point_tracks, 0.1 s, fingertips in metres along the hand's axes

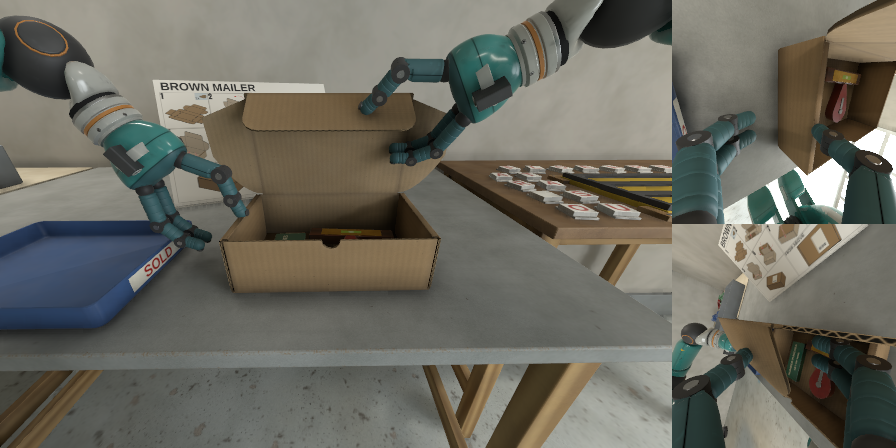R 69 -127 338, -80 30 52, 59 52 61, 65, tips 0 -43 145, 12 39 147, -12 39 147. L -167 -1 350, 57 72 39, 82 -51 -26, 62, tips 0 40 146, 12 -39 147, -12 -39 147. Base. Head 0 26. Camera 219, 0 -90 -44
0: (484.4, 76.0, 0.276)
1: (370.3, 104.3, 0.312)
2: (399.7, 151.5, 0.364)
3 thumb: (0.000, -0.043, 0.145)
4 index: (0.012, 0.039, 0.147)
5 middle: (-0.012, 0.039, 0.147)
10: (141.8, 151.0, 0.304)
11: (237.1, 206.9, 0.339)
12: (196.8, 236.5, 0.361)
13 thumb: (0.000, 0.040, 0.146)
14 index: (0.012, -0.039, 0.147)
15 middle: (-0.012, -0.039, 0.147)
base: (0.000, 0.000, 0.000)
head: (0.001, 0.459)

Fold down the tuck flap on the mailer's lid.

0: (488.6, 75.8, 0.277)
1: (376.2, 107.7, 0.316)
2: (402.8, 150.4, 0.362)
3 thumb: (0.000, -0.042, 0.145)
4 index: (0.012, 0.029, 0.147)
5 middle: (-0.012, 0.030, 0.147)
10: (146.4, 164.5, 0.310)
11: (232.7, 224.7, 0.348)
12: (198.1, 246.2, 0.364)
13 thumb: (0.000, 0.018, 0.143)
15 middle: (-0.012, -0.040, 0.147)
head: (-0.001, 0.459)
